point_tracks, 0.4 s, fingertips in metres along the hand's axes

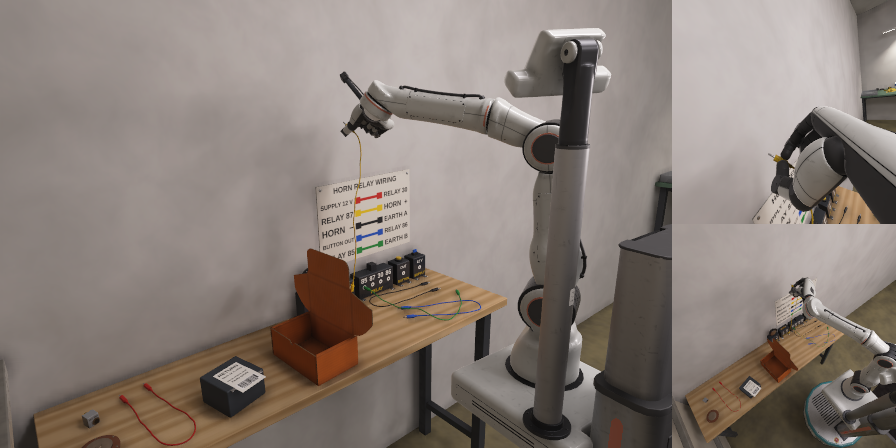R 43 -290 1434, -52 39 76, 58 -49 64, 0, tips 26 53 154, 26 78 156, 9 65 88, -15 62 79, -32 60 72. Base. Camera 761, -5 -96 -28
0: (371.3, 107.0, 1.342)
1: (347.1, 130.6, 1.427)
2: (350.8, 128.2, 1.440)
3 thumb: (0.026, 0.053, 0.154)
4 index: (0.026, 0.078, 0.156)
5 middle: (0.009, 0.065, 0.088)
6 ring: (-0.015, 0.062, 0.079)
7 little: (-0.032, 0.060, 0.072)
base: (0.000, 0.000, 0.000)

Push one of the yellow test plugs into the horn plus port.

0: (371.3, 107.0, 1.342)
1: (347.1, 130.6, 1.427)
2: (350.9, 128.2, 1.440)
3 thumb: (0.028, 0.066, 0.146)
4 index: (0.028, 0.067, 0.150)
6 ring: (-0.015, 0.062, 0.078)
7 little: (-0.031, 0.060, 0.072)
